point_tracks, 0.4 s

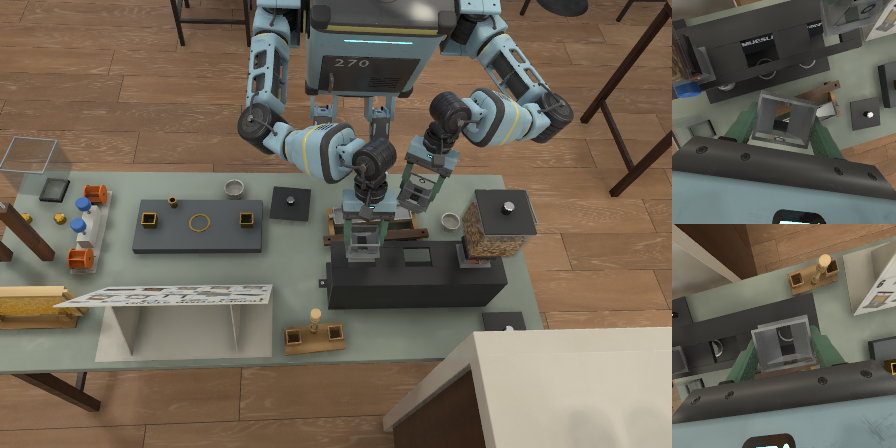R 64 34 1094, -6 79 61, -100 -1 -9, 65. L 199 -83 1167, -22 75 62, -90 -40 16, 65. Base. Camera 1210, 8 -50 -86
0: (368.7, 194.4, 1.020)
1: (381.7, 238.3, 1.098)
2: (344.4, 238.0, 1.090)
10: (434.7, 146.4, 1.092)
11: (400.9, 181.6, 1.174)
12: (433.8, 195.5, 1.160)
base: (0.000, 0.000, 0.000)

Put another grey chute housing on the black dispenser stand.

0: (371.4, 195.5, 1.023)
1: (382.9, 238.9, 1.100)
2: (348.6, 238.8, 1.093)
10: (434.6, 146.1, 1.092)
11: (402.0, 182.0, 1.173)
12: (432.3, 194.7, 1.160)
